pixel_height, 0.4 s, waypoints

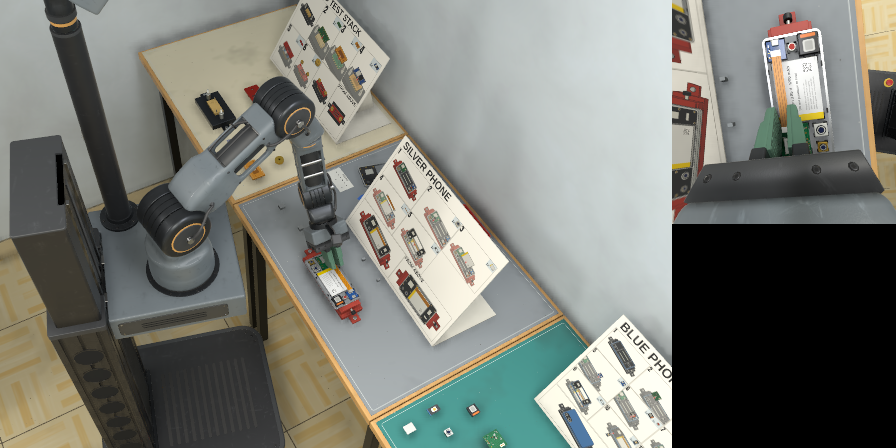R 81 1507 1027, 29 82 -50, -86 -1 -51, 11. Base. Camera 1560, 5 80 60, 100 -6 0

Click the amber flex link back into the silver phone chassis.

R333261050500500500515
